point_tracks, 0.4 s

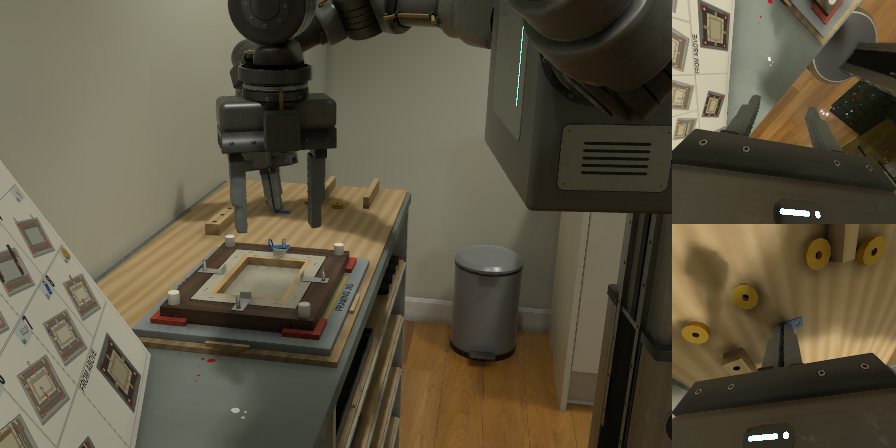R -123 -41 1513, 16 98 14, 96 -12 -26, 3. L -59 -7 760, 0 95 32, 97 -7 22, 64. Base. Camera 472, 1 -95 -32
0: (264.0, 143.7, 1.497)
1: (268.9, 203.3, 1.516)
2: (279.6, 201.9, 1.510)
10: (274.6, 97.4, 0.721)
11: (317.5, 213.0, 0.769)
12: (235.7, 218.6, 0.750)
base: (0.000, 0.000, 0.000)

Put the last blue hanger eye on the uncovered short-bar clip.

0: (261.7, 134.6, 1.463)
1: (267.4, 195.6, 1.482)
2: (276.9, 194.3, 1.477)
10: (274.6, 97.3, 0.721)
11: (317.4, 213.0, 0.769)
12: (235.6, 218.6, 0.750)
